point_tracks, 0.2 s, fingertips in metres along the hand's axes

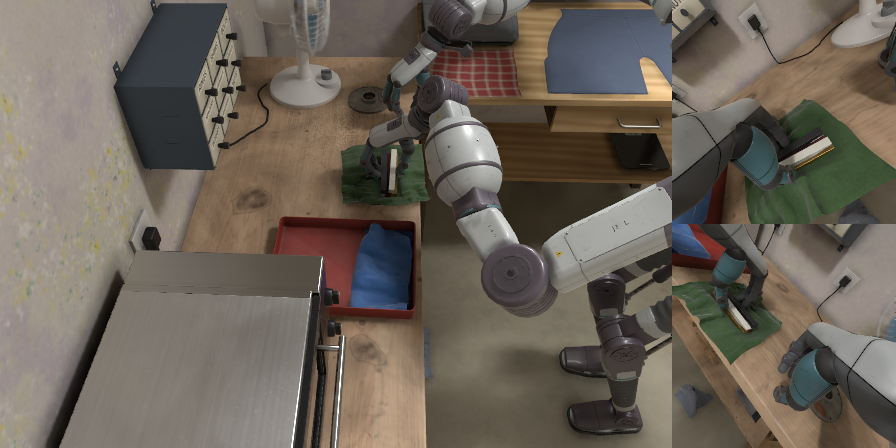R 190 -314 1603, 5 67 74, -94 28 -20, 24, tips 21 36 153, 30 80 155, 6 81 154. L 129 -139 1476, 5 68 73, 100 2 -9, 35, tips 21 -30 153, 30 -86 154, 6 -86 155. Base. Camera 1855, -4 -67 -74
0: (407.8, 67.3, 1.514)
1: (413.3, 103.9, 1.607)
2: (398.3, 107.9, 1.599)
3 thumb: (0.021, 0.036, 0.153)
4 index: (0.030, 0.080, 0.155)
5 middle: (0.006, 0.081, 0.154)
10: (387.9, 128.0, 1.388)
11: (398.6, 166.9, 1.473)
12: (376.2, 166.6, 1.478)
13 thumb: (0.021, -0.030, 0.153)
14 index: (0.030, -0.086, 0.154)
15 middle: (0.006, -0.086, 0.155)
base: (0.000, 0.000, 0.000)

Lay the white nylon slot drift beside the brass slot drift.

0: (407.8, 67.3, 1.514)
1: (413.4, 103.9, 1.607)
2: (398.2, 107.9, 1.599)
3 thumb: (0.021, 0.036, 0.154)
4 index: (0.030, 0.081, 0.155)
10: (388.6, 127.9, 1.388)
11: (398.0, 166.8, 1.473)
12: (378.2, 166.6, 1.478)
13 thumb: (0.021, -0.033, 0.153)
14 index: (0.030, -0.083, 0.154)
15 middle: (0.006, -0.082, 0.155)
